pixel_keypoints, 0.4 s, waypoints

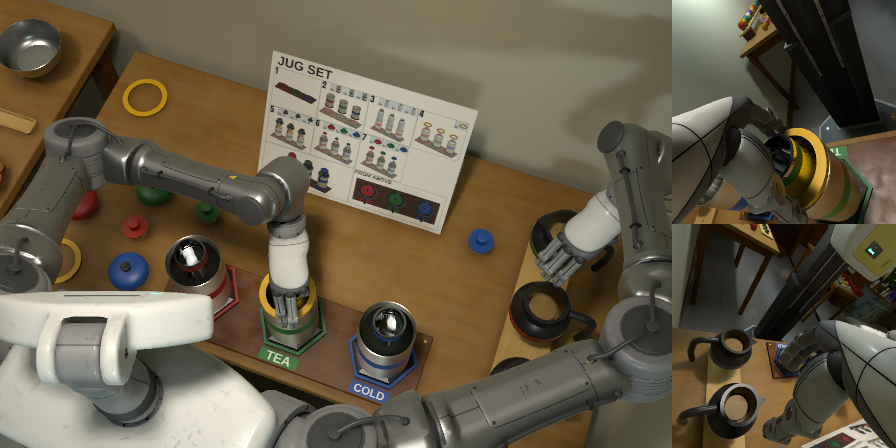R 402 64 1310, 0 42 91, -82 52 -24, 75, tips 11 5 134, 25 97 136, 7 97 136, -11 97 131. L -87 122 1409, 4 43 90, -8 -90 43, 98, tips 9 7 133, 26 -107 135, 7 -107 135, -11 -46 60. Base. Camera 1528, 0 -42 -91

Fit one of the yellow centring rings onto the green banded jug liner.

R759512500759533501715579500t500500500i500500500r500500499 L444561500449552501453647499t500504499i500495500m500495500r500501502 B500500500
